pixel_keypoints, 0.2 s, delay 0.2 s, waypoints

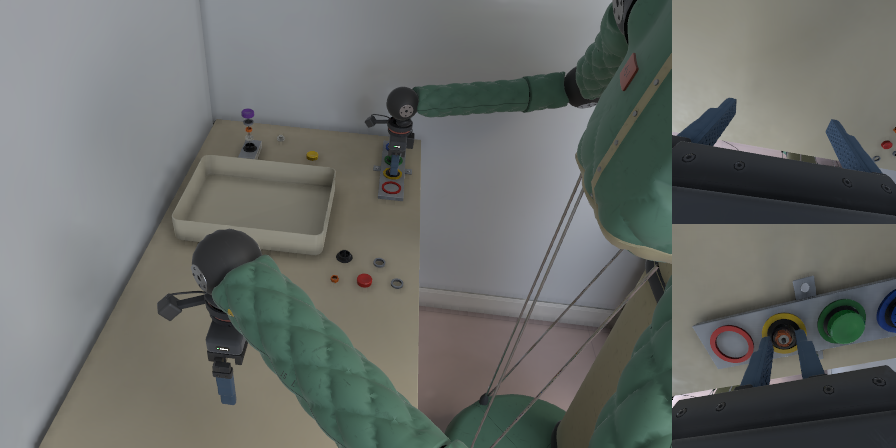R 170 -166 1678, -5 76 65, 12 -64 76, 28. L -146 207 862, -4 75 65, 12 -65 75, 110. Base. Camera 1803, 4 -75 -65

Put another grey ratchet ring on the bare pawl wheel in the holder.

R561355490556415491557401491 L397626500 B500500500
